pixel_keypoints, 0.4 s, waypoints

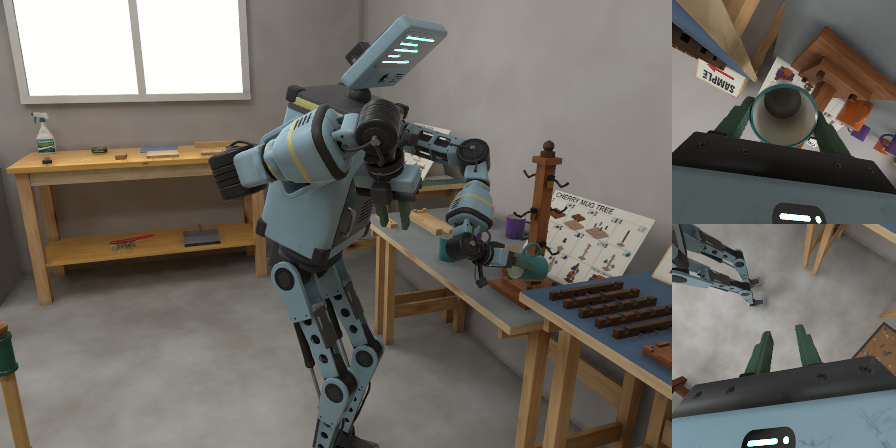R 112 -6 967, 20 74 65, 89 13 -43, 32. L 537 125 1485, 89 29 35, -38 4 92, 79. Base. Camera 706, 0 -96 -29

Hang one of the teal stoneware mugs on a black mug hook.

R549418500545491500570496500 L671563502694571497715575501
